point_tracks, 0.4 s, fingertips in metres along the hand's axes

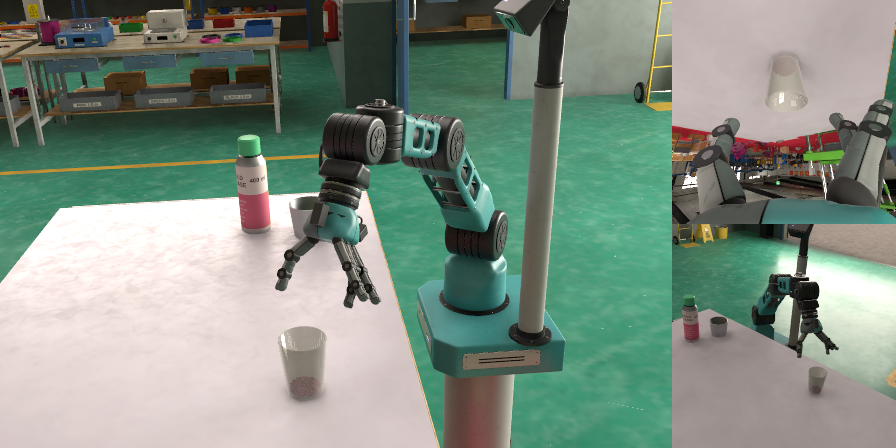R -29 94 1027, -25 96 -12, 87 16 -47, 96, tips 0 -56 122, 19 85 110, 0 55 123, -19 84 111. Camera 623, -4 -92 -39
0: (335.5, 207.8, 1.041)
1: (280.6, 280.8, 1.054)
2: (350.5, 297.6, 0.999)
3 thumb: (0.000, -0.056, 0.122)
4 index: (0.019, 0.085, 0.110)
5 middle: (0.000, 0.055, 0.123)
6 ring: (-0.019, 0.084, 0.111)

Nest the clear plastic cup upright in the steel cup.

0: (332.6, 219.0, 1.036)
1: (280.1, 292.8, 1.046)
2: (343.9, 308.8, 0.996)
3 thumb: (0.000, -0.050, 0.122)
4 index: (0.019, 0.086, 0.109)
5 middle: (0.000, 0.049, 0.123)
6 ring: (-0.019, 0.086, 0.108)
